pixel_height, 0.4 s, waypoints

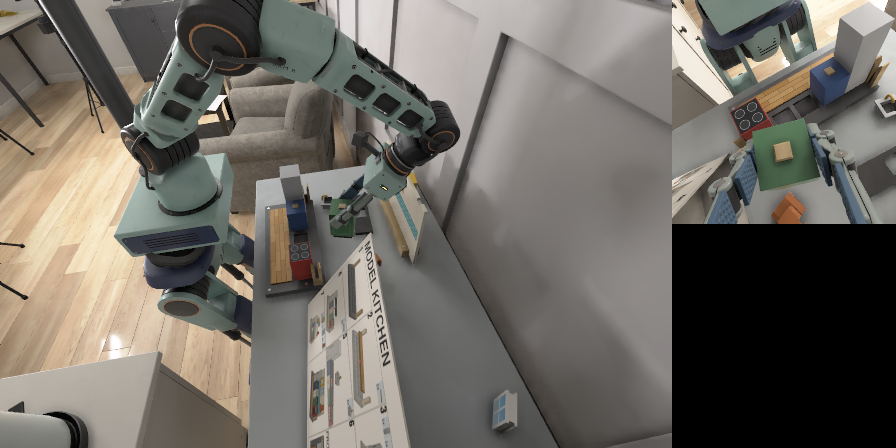R -17 497 502, -62 78 10, 15 -1 99, 53. Base. Camera 698, -4 73 68, 100 5 0

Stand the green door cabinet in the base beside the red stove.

R312200191501554501491 B500500500
